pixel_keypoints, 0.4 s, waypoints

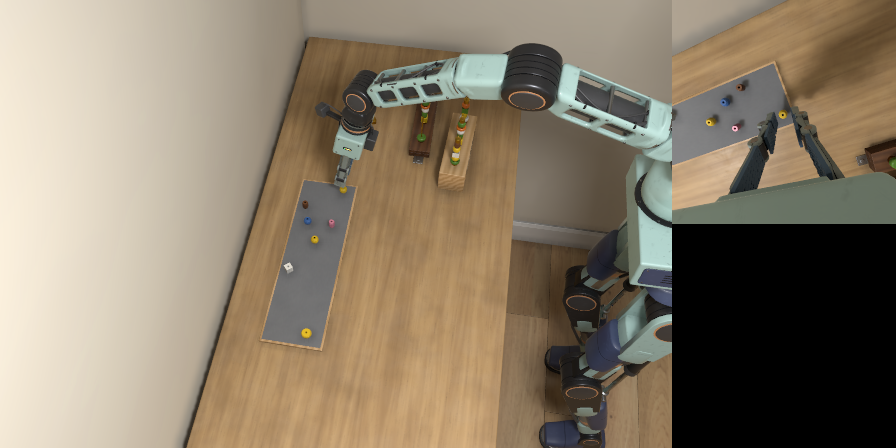R 17 -115 1770, -14 52 85, 29 -80 53, 26. Base. Camera 1468, -3 -56 -83

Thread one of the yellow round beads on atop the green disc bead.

R512378500501437500507414500
